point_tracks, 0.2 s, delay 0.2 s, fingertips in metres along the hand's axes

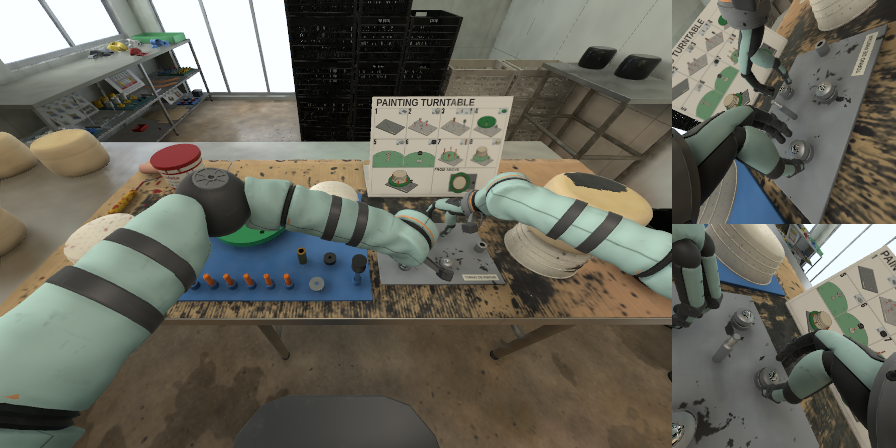R 273 7 611, -1 67 74, -47 -65 59, 37, tips 13 14 105, 20 63 106, 6 63 106. L 172 82 543, 0 67 74, -47 65 -60, 34, tips 12 -16 105, 20 -63 106, 6 -63 105. Base. Head 0 40. Camera 1364, 0 -67 -74
0: (452.5, 191.1, 0.522)
1: (443.1, 232.5, 0.594)
2: (427.7, 218.8, 0.628)
3 thumb: (0.013, 0.014, 0.105)
4 index: (0.020, 0.063, 0.106)
5 middle: (0.006, 0.063, 0.106)
10: (419.6, 223.6, 0.455)
11: (402.6, 265.4, 0.527)
12: (408.8, 248.8, 0.559)
13 thumb: (0.012, -0.016, 0.105)
14 index: (0.020, -0.063, 0.106)
15 middle: (0.006, -0.063, 0.105)
base: (0.000, 0.000, 0.000)
head: (0.000, 0.700)

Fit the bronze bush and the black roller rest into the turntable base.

0: (445.4, 184.2, 0.476)
1: (438.0, 231.5, 0.544)
2: (418.5, 214.0, 0.585)
3 thumb: (0.013, 0.009, 0.105)
4 index: (0.020, 0.069, 0.105)
5 middle: (0.006, 0.070, 0.105)
10: (405.7, 204.2, 0.419)
11: (389.4, 252.3, 0.491)
12: (397.1, 234.7, 0.524)
13 thumb: (0.012, -0.015, 0.105)
14 index: (0.020, -0.064, 0.106)
15 middle: (0.006, -0.064, 0.105)
head: (-0.002, 0.700)
